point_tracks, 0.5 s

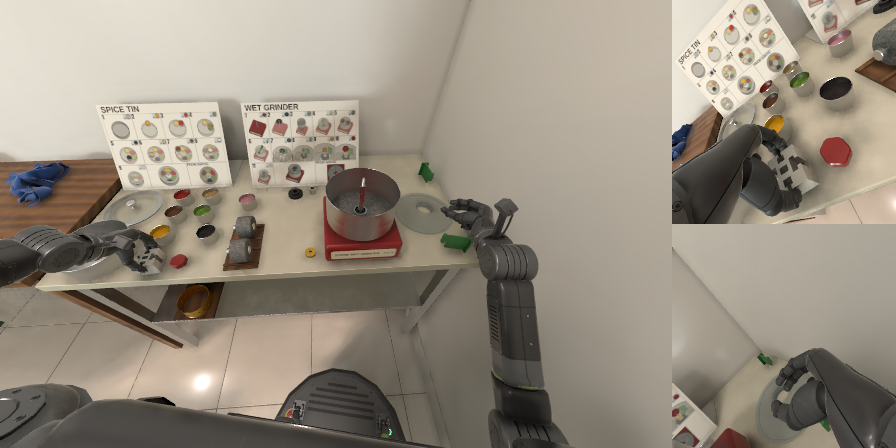R 311 -44 610, -49 -33 81, 85 -37 37, 19, tips 15 30 124, 23 64 125, 6 64 125, -10 40 66, -21 39 59. L -535 96 633, 0 66 75, 17 74 -65, 52, tips 15 -13 124, 24 -80 125, 7 -80 125, -10 -40 65, -21 -39 59. Base. Head 7 47. Camera 576, 0 -66 -75
0: (496.5, 221.3, 0.513)
1: (444.4, 209.4, 0.602)
2: (454.0, 204.5, 0.617)
3: (0.015, 0.030, 0.124)
4: (0.023, 0.064, 0.125)
5: (0.006, 0.064, 0.125)
6: (-0.010, 0.040, 0.066)
7: (-0.021, 0.039, 0.059)
10: (113.8, 229.9, 0.543)
11: (140.3, 268.1, 0.609)
12: (150.2, 246.8, 0.656)
13: (0.015, -0.013, 0.124)
14: (0.024, -0.080, 0.125)
15: (0.007, -0.080, 0.125)
16: (-0.010, -0.040, 0.065)
17: (-0.021, -0.039, 0.059)
base: (0.000, 0.000, 0.000)
head: (0.120, 0.819)

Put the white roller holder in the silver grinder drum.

0: (496.5, 221.3, 0.513)
1: (444.3, 209.4, 0.602)
2: (454.1, 204.5, 0.617)
3: (0.015, 0.029, 0.124)
4: (0.023, 0.064, 0.124)
10: (107.3, 221.0, 0.521)
11: (136.9, 259.1, 0.592)
12: (145.1, 242.3, 0.629)
13: (0.016, -0.035, 0.121)
14: (0.023, -0.067, 0.123)
15: (0.006, -0.069, 0.122)
16: (-0.010, -0.040, 0.059)
17: (-0.021, -0.040, 0.054)
